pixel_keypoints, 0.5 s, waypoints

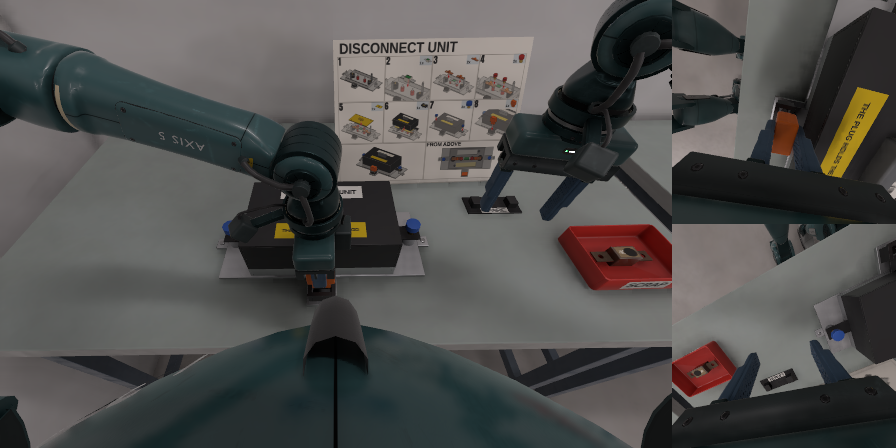R 253 -26 392, 0 64 77, -98 -16 13, 70. L -25 73 437, 1 64 77, -2 -77 64, 25. Base. Head 0 50. Camera 458, 0 -64 -77

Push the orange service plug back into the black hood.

R735355500 L477499511483556502483587515 B500500500
